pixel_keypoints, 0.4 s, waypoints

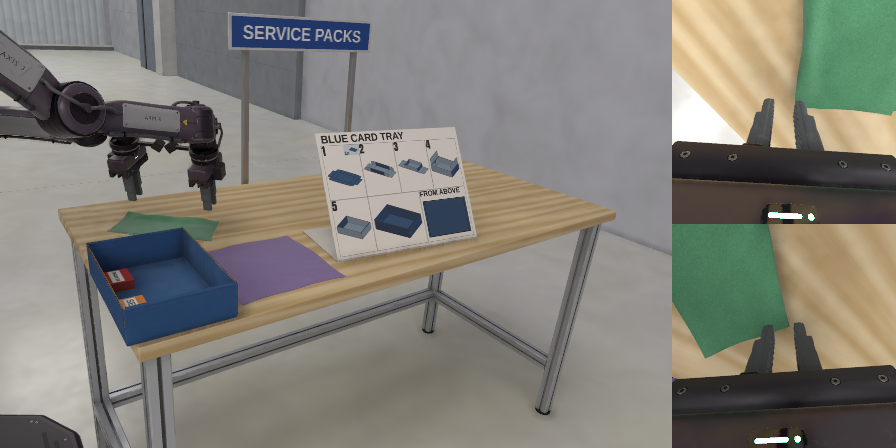R -322 -55 1354, -3 83 56, 18 -54 82, 20. L -523 -80 1383, -3 83 55, -18 54 -82, 20. Base. Camera 533, 7 -93 -37

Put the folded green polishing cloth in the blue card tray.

R369402500371472500377460500 L291389500296457499303446499 B500500500
